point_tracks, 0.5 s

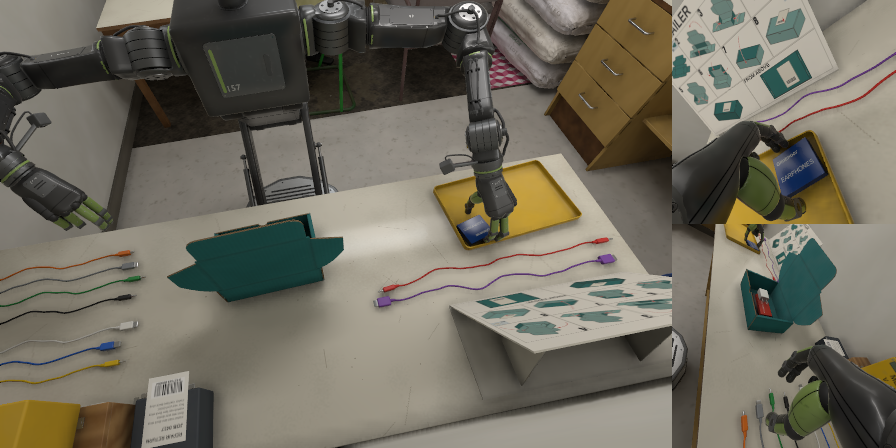R -525 -15 724, 4 52 85, 89 37 -27, 49, tips 15 15 125, 24 79 125, 6 79 126, -10 40 66, -22 39 59. L 357 -1 830, 4 53 85, -43 -76 49, 72, tips 15 -3 124, 24 -89 125, 7 -90 125, -10 -40 66, -21 -39 59. Base. Camera 755, -5 -52 -85
0: (50.2, 181.6, 0.622)
1: (81.9, 210.4, 0.734)
2: (104.1, 222.0, 0.715)
3: (0.015, 0.015, 0.125)
4: (0.024, 0.079, 0.125)
5: (0.006, 0.079, 0.126)
6: (-0.010, 0.040, 0.066)
7: (-0.022, 0.039, 0.059)
10: (496.5, 193.4, 0.728)
11: (467.2, 208.8, 0.852)
12: (490.7, 236.8, 0.807)
13: (0.015, -0.003, 0.124)
14: (0.024, -0.089, 0.125)
15: (0.007, -0.090, 0.125)
16: (-0.010, -0.040, 0.066)
17: (-0.021, -0.039, 0.059)
base: (0.000, 0.000, 0.000)

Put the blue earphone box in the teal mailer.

0: (50.0, 181.6, 0.622)
1: (81.6, 210.4, 0.734)
2: (104.0, 222.1, 0.715)
3: (0.015, 0.014, 0.124)
5: (0.006, 0.080, 0.126)
7: (-0.021, 0.039, 0.060)
10: (492.7, 193.4, 0.739)
11: (464.5, 208.9, 0.863)
12: (487.3, 236.1, 0.818)
13: (0.015, -0.006, 0.124)
14: (0.024, -0.087, 0.125)
15: (0.007, -0.088, 0.125)
16: (-0.010, -0.040, 0.065)
